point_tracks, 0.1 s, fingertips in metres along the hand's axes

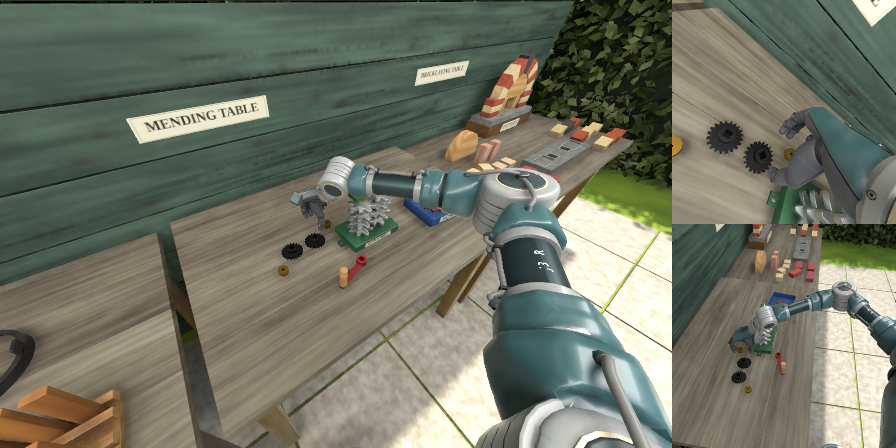R -65 -12 727, 0 73 68, -57 -56 60, 55, tips 15 12 124, 23 82 126, 6 82 125, -10 40 66, -21 39 60. Base. Head -23 42. Camera 579, 0 -74 -68
0: (310.5, 185.4, 0.645)
1: (319.9, 226.0, 0.704)
2: (307.0, 212.2, 0.749)
3 thumb: (0.015, 0.012, 0.124)
4 index: (0.023, 0.082, 0.126)
5 middle: (0.006, 0.082, 0.125)
6 ring: (-0.010, 0.040, 0.066)
7 little: (-0.021, 0.039, 0.060)
base: (0.000, 0.000, 0.000)
head: (-0.395, 0.740)

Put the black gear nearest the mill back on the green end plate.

0: (310.2, 197.8, 0.671)
1: (319.3, 236.0, 0.730)
2: (306.8, 222.0, 0.775)
3 thumb: (0.015, 0.011, 0.124)
5 middle: (0.006, 0.083, 0.125)
